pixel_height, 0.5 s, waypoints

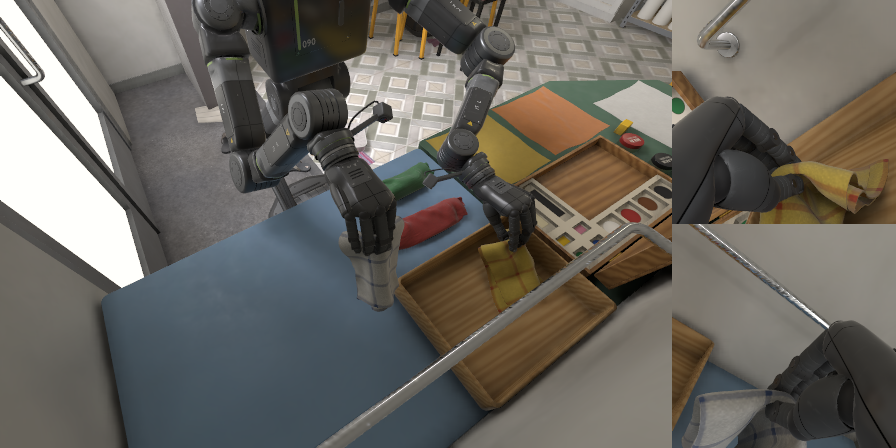R 63 432 265, 21 89 -40, 41 -45 -79, 0, tips 15 37 125, 21 51 126, 4 49 126, -13 47 121, -27 49 109. L 345 565 343, 34 77 -54, -41 64 65, 0, tips 16 -37 126, 22 -53 126, 3 -50 127, -13 -47 122, -28 -49 109. Base. Camera 663, -2 82 57, 100 2 0

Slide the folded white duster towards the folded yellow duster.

R381242232500500500500t501510497i499494498m500497498r500500500 L507245082509500505500t501479492i498511496m501508496r500500500l500499500 B500500500
